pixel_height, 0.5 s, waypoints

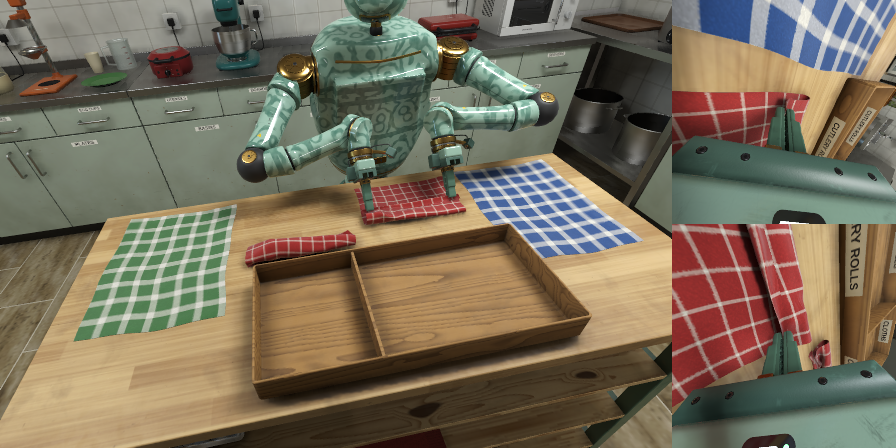R 57 577 772, 13 78 -61, 13 -62 -77, 2. L 288 579 819, 11 79 -60, 13 -61 -78, 2. Base. Camera 606, -4 63 77, 100 6 0

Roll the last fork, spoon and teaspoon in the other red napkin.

R368207025500500500503 L450193024500500500498 B500500500
